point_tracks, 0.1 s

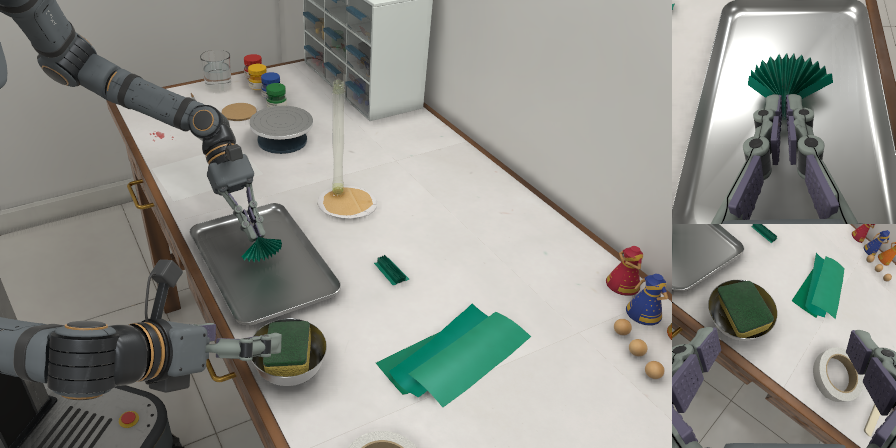R -117 145 857, 60 3 80, 80 1 -61, 106. L -153 12 1254, 41 89 -19, -87 32 -38, 4. Camera 825, 0 -79 -61
0: (169.0, 346.5, 0.761)
1: (210.5, 330.6, 0.895)
2: (280.5, 342.0, 0.819)
10: (229.5, 173.2, 1.276)
11: (247.7, 231.4, 1.249)
12: (259.4, 227.4, 1.258)

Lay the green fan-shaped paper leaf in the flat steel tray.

0: (169.0, 347.0, 0.761)
1: (210.5, 330.8, 0.895)
2: (280.5, 342.4, 0.819)
10: (232.4, 182.0, 1.285)
11: (245.8, 242.0, 1.262)
12: (258.8, 238.2, 1.271)
